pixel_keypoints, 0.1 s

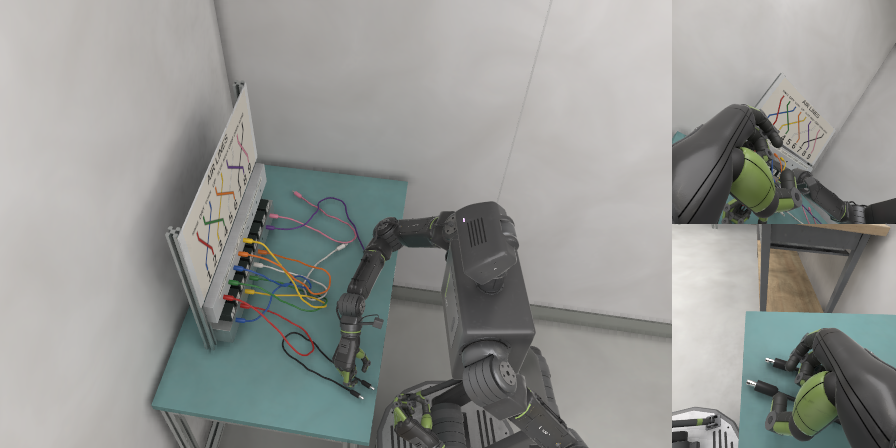R 72 450 1856, 39 77 51, -57 64 -52, 17, tips 17 25 106, 17 69 108, 6 44 74, -10 40 66, -21 39 60. L 185 424 1591, -8 -82 57, 87 22 43, 17, tips 17 -25 106, 17 -69 108, 6 -44 75, -10 -40 66, -21 -39 59. Base. Camera 1746, -2 -64 -77

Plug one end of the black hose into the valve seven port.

R511691504528727502523737505t500505498i500495498m500500499r500500499l500500499 L579823500579751501565749499t500500500i500500500m500500500l500500499
